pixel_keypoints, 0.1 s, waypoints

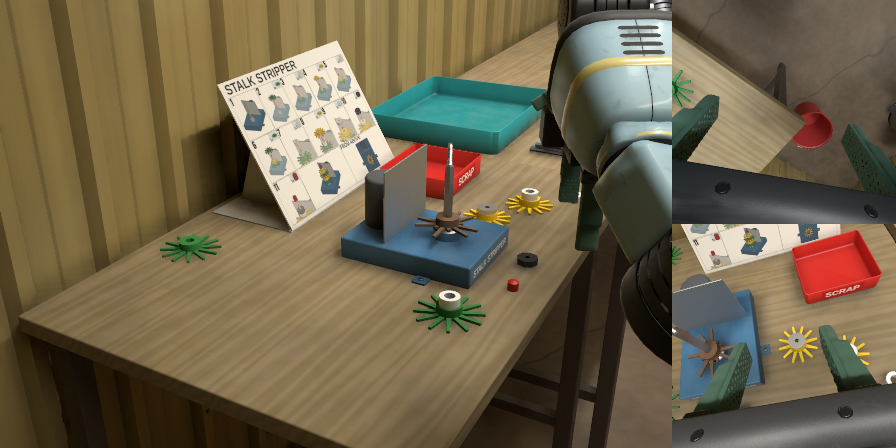R 361 -216 1323, -62 42 66, 55 -38 75, 61. L 254 -11 816, 2 91 42, -12 42 -90, 110. Base. Camera 629, -2 -91 -42

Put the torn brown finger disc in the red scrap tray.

R751246473682317471698298474 L752318500 B500500500
